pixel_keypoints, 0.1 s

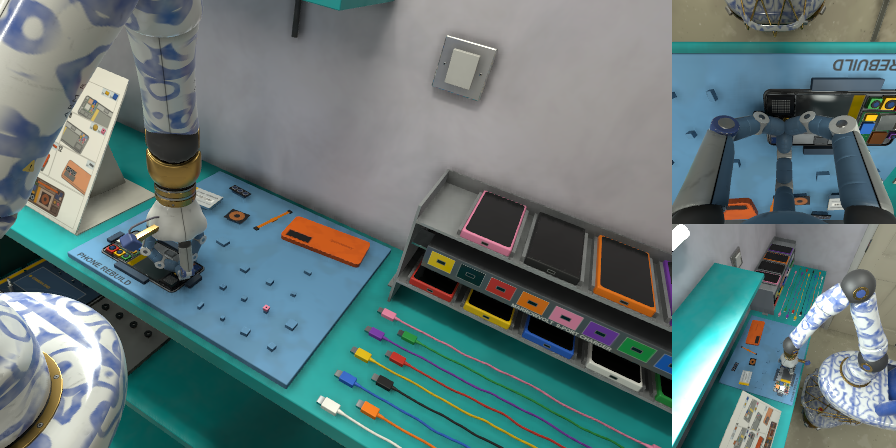R -270 79 771, -17 81 57, -52 -56 65, 0, tips 0 -7 133, 7 4 133, -7 4 133. Base. Camera 1375, 17 -80 -57

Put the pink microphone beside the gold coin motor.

R359487484362583480357564491t500490500i508504499m492504499 B500500500
